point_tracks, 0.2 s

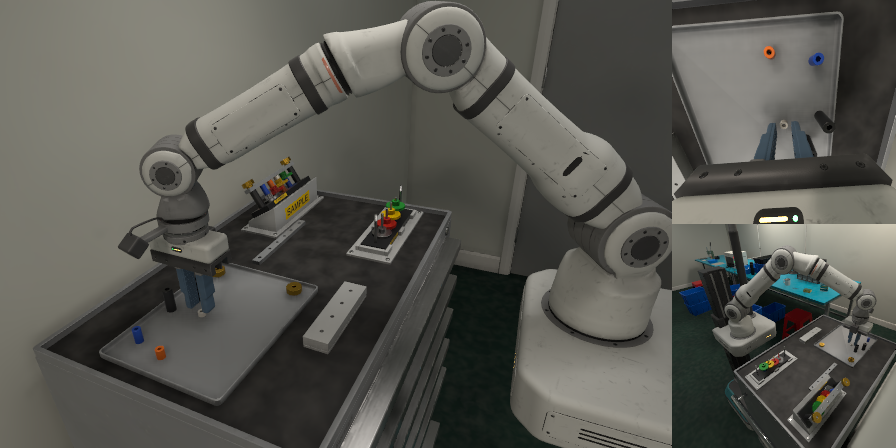R -213 121 710, 2 89 46, -91 -17 38, 21. Base. Camera 457, -2 -89 -46
0: (185.7, 232.6, 0.655)
1: (209.4, 303.2, 0.702)
2: (188.7, 297.1, 0.718)
base: (0.000, 0.000, 0.000)

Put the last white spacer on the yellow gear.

0: (186.6, 238.3, 0.660)
1: (210.1, 308.1, 0.707)
2: (189.6, 301.9, 0.722)
